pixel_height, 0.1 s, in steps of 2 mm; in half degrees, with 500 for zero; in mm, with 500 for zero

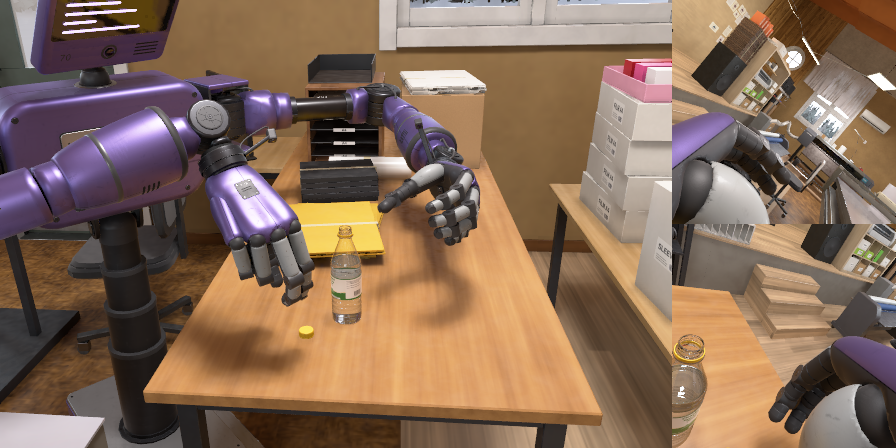R -113 542 1003, 13 99 6, 55 -2 -84, 48, tips 26 45 218, 41 119 220, 11 119 219, -17 70 115, -38 68 104. L 146 439 1130, -71 14 -69, -66 18 73, 105, tips 26 -16 218, 37 -148 219, 7 -148 219, -22 -149 213, -48 -152 192. Camera 1616, -1 39 92, 100 2 0

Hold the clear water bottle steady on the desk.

R292291526496496507501t500501500i500500500m500500500r500500499l500500500 L396222571508510509501t500500500i500500500m500500500r500500500
